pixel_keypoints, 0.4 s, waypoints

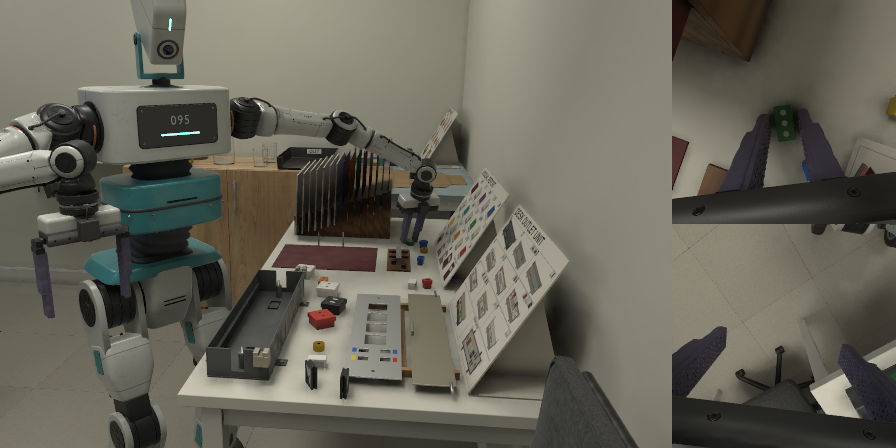R -452 138 1081, -1 96 26, 73 -17 66, 128. L 244 48 1966, -14 82 55, 93 -8 36, 32. Base. Camera 579, 1 -97 -26

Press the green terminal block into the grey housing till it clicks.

R247517500 L579475500575520497569520503
